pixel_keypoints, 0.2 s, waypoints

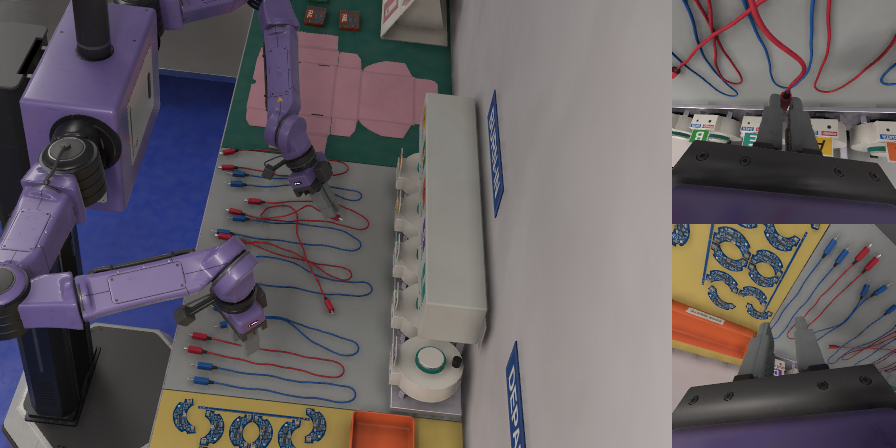R -154 197 1637, 5 64 77, -58 -61 54, 27. L -12 -31 2105, 45 78 44, 40 -61 68, 11. Base. Camera 2329, 9 -71 -70

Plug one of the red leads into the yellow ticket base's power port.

R400611500416685500402658500 L488400513515455515514464519
